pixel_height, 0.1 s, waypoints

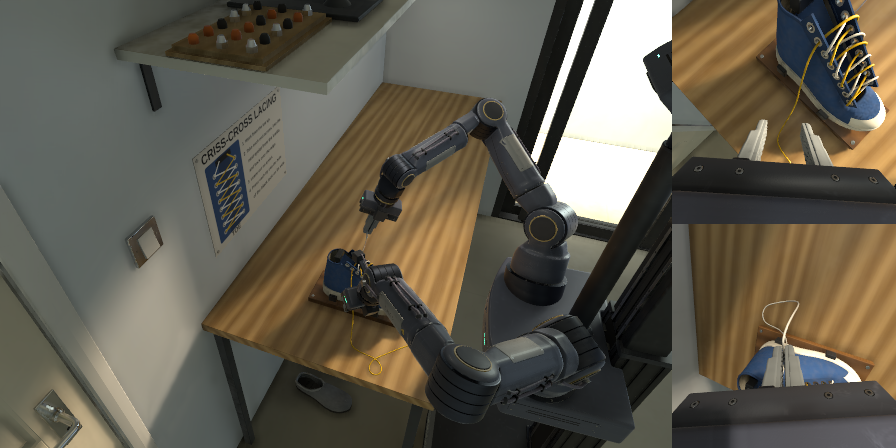R 99 855 977, -31 95 6, 95 31 -5, 3. L 57 904 733, -21 88 42, 94 7 34, 42. Base. Camera 1047, 0 65 76, 100 0 0

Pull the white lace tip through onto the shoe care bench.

R370228211498518504501 L351299151513520512500 B500500500
